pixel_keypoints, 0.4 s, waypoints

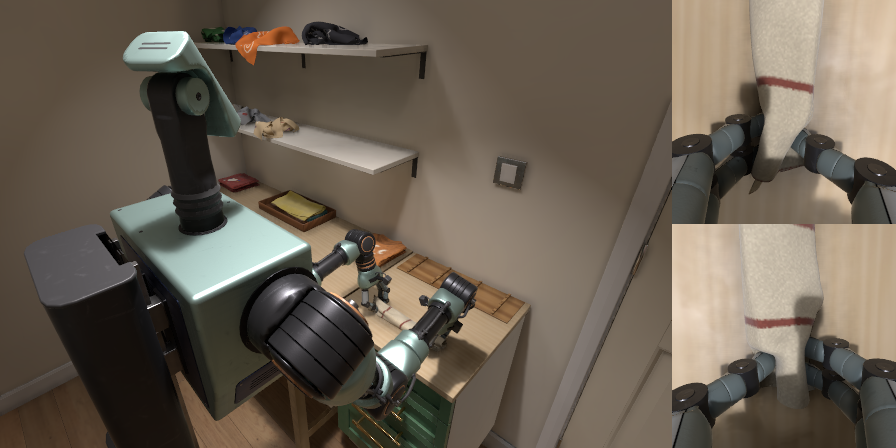R 279 329 1049, -5 72 69, 71 -46 53, 15, tips 0 -15 144, 12 17 146, -12 17 145. L 133 262 1180, 27 89 37, -71 44 -55, 7, tips 0 11 144, 12 -13 146, -12 -12 145. Base. Camera 816, -3 -88 -48

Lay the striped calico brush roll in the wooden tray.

R608637500594676503599667498t500502500i500497499m500498499 L532574501539623503542619498t500496499i500505499m500503500 B500500500
